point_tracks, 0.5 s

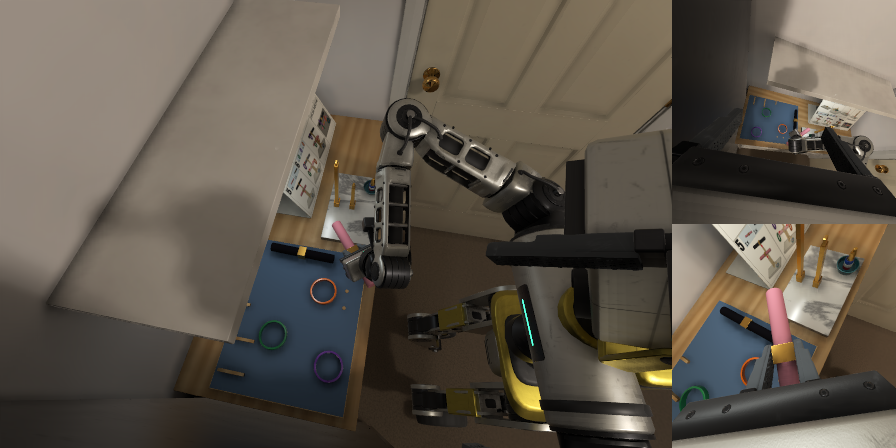R 43 68 792, -28 -10 95, 88 -41 22, 27. L 100 76 193, -67 6 74, 26 -92 31, 110. Base. Camera 887, -1 -48 -88
0: (371.3, 260.9, 0.678)
1: (344.0, 254.6, 0.787)
2: (360.6, 246.4, 0.798)
10: (885.5, 432.5, 0.104)
11: (509.9, 246.9, 0.213)
12: (487.8, 470.8, 0.173)
base: (0.000, 0.000, 0.000)

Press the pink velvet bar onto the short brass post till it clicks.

0: (383.1, 210.1, 0.707)
1: (368.7, 204.7, 0.824)
2: (376.3, 203.7, 0.826)
10: (885.2, 430.8, 0.104)
11: (509.6, 246.1, 0.213)
12: (487.6, 470.0, 0.173)
